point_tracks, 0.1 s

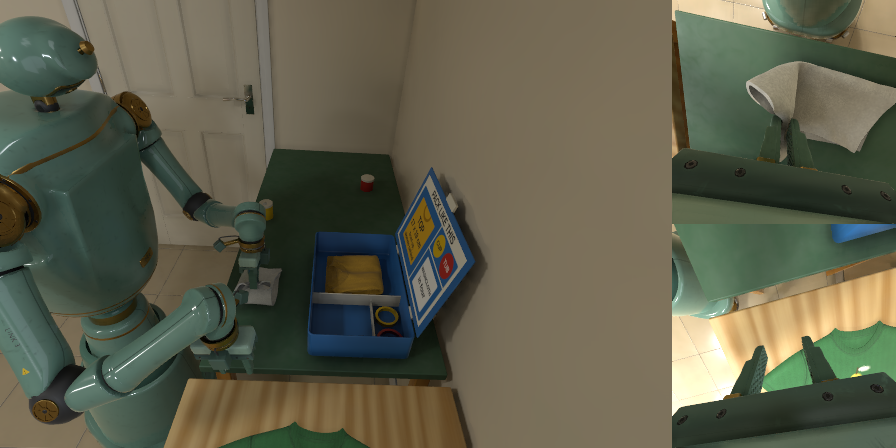R -208 299 742, 4 75 66, 100 -1 -5, 45. L -233 168 1013, -6 87 48, 2 -48 88, 9. Base. Camera 1597, 5 -80 -59
0: (220.9, 335.0, 0.662)
1: (220.1, 366.0, 0.743)
2: (250.8, 366.2, 0.740)
10: (251.2, 246.5, 0.955)
11: (254.4, 278.7, 1.026)
12: (252.1, 285.1, 1.000)
base: (0.000, 0.000, 0.000)

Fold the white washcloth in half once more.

0: (220.9, 335.0, 0.662)
1: (220.1, 366.1, 0.743)
2: (250.8, 366.3, 0.740)
10: (254.2, 239.8, 0.982)
11: (256.3, 274.1, 1.043)
12: (254.5, 278.8, 1.020)
